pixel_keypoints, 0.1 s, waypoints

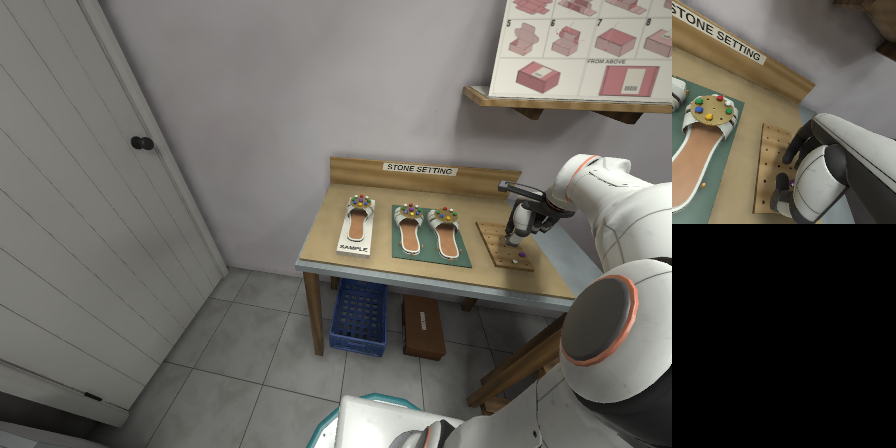R 511 40 664, 0 77 64, 55 -54 64, 6, tips 24 47 155, 25 87 157, 9 61 105, -14 57 94, -30 55 85. Base. Camera 1364, 0 -77 -64

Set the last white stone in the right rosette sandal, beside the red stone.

R705500492681550496681544488t500500500i500500500m500500500r500500500l500500499 B500500500
